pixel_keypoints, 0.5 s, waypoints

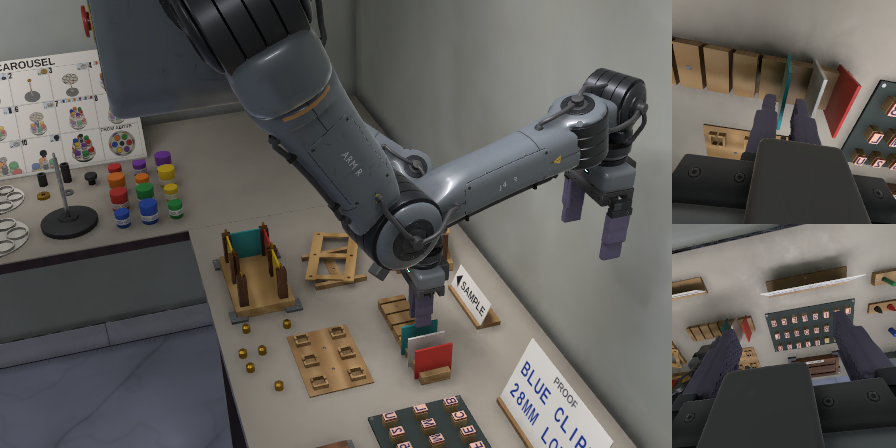R 370 10 1201, 3 84 54, 29 51 -81, 94. L 153 165 1495, 3 84 54, 29 51 -81, 18. Base. Camera 1035, -3 -84 -54

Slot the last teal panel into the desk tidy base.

R763401500 L583572510585660509579641509 B500500500
